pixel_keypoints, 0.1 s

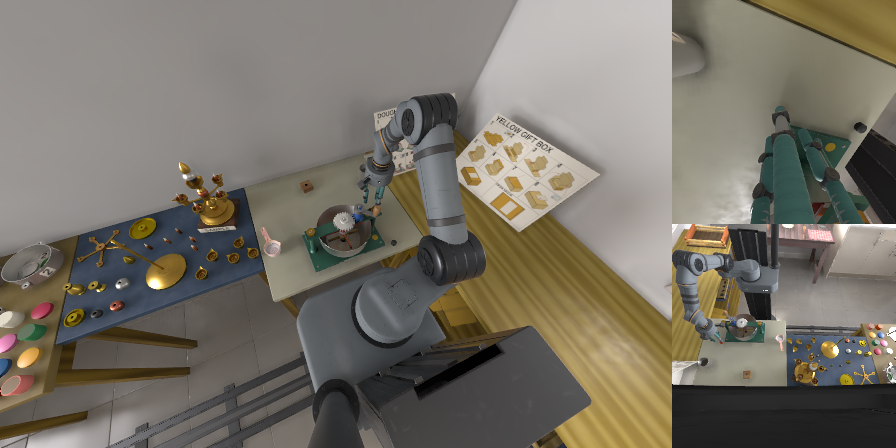R 155 -96 941, 0 54 84, 99 10 -6, 44. Base. Head -22 58. Camera 822, 0 -53 -85

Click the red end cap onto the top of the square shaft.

R540436506528463506543467506 B500500500 E501499
